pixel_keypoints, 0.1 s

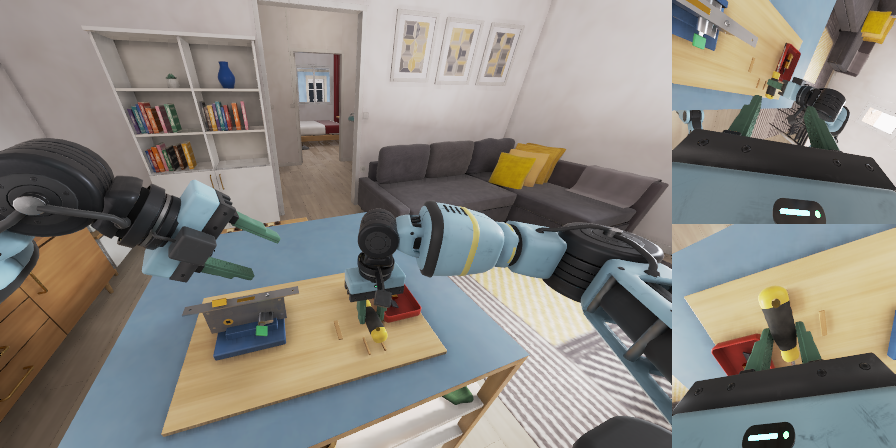R 77 201 495, 1 89 45, -98 10 -19, 32. L -118 46 339, 61 38 69, 59 -80 -8, 60. Base. Camera 506, 0 -86 -51

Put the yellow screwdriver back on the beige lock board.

R537586525539644521529647532 L332499502 B500500500
